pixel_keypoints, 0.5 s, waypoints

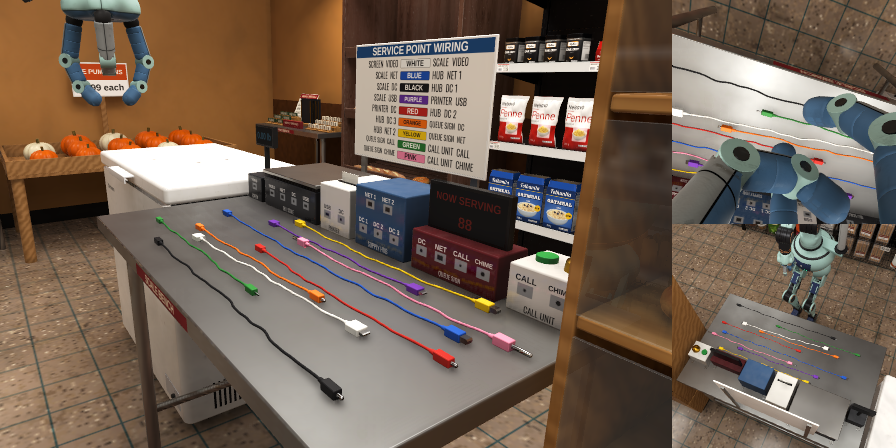R -287 -166 643, -1 96 28, -40 -26 88, 33, tips 0 27 100, 20 11 146, -20 11 146. Base. Camera 1153, 1 -96 -28

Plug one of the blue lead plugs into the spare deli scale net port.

R265155501277307498277305504t500500500i500500500m500500500 B540566530
